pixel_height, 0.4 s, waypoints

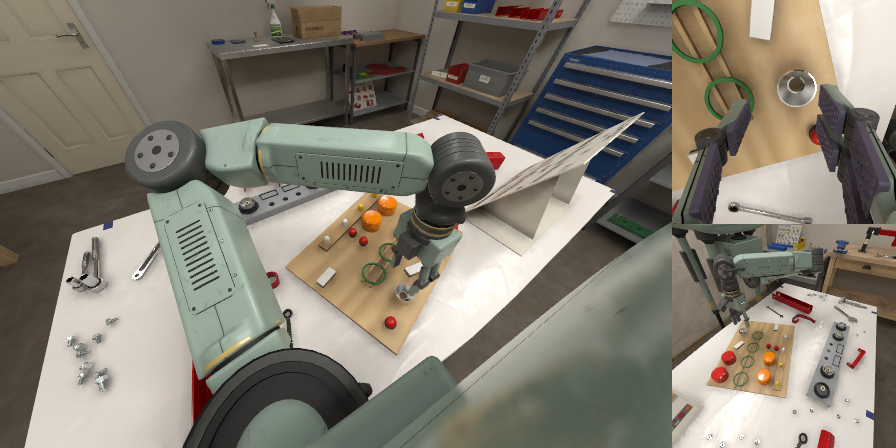R 146 404 234, -1 100 0, 53 1 -85, 55. Base. Head -29 48. Camera 505, 0 74 67, 100 0 0

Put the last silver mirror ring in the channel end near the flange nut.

R411276101499500500500 B500500500 E500500
